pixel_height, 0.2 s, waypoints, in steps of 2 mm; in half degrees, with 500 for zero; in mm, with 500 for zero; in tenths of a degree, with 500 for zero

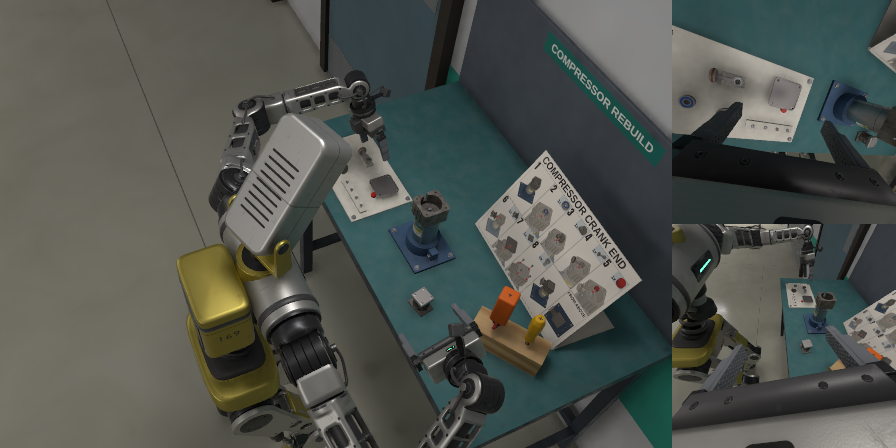R 223 1173 605, -28 46 84, 86 -26 43, 110. L 153 1389 1276, 29 94 -18, 45 -30 -84, 110. Base. Camera 2343, 3 81 59, 100 -3 0

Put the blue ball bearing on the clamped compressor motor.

R430325585 L363141466504484514500 B500500500
